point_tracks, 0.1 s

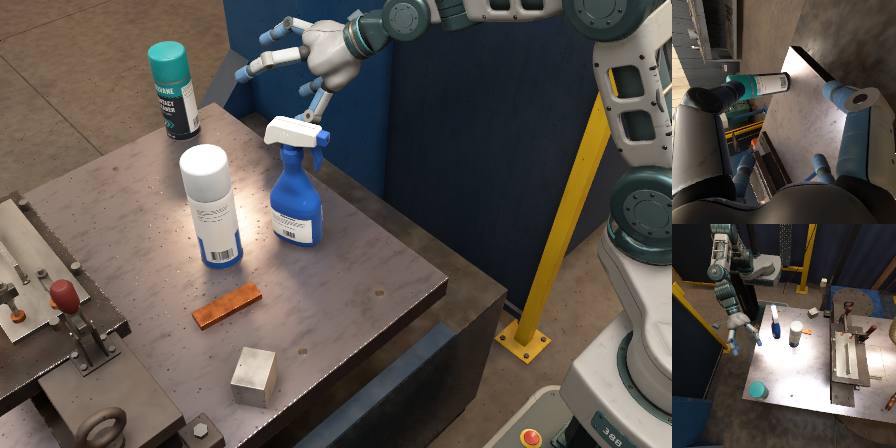R -96 -233 1057, -78 26 57, 22 97 -14, 135, tips 0 -77 158, 77 0 158, 0 77 158, -77 0 158. Camera 757, -1 -69 -72
0: (333.4, 51.9, 0.988)
1: (267.5, 38.3, 1.068)
2: (286.8, 126.2, 1.046)
3: (0.000, -0.077, 0.158)
4: (0.077, 0.000, 0.158)
5: (0.000, 0.077, 0.158)
6: (-0.077, 0.000, 0.158)

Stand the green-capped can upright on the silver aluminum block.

0: (310.6, 69.3, 1.025)
1: (248.5, 42.2, 1.093)
2: (256.2, 131.6, 1.081)
3: (0.000, -0.078, 0.158)
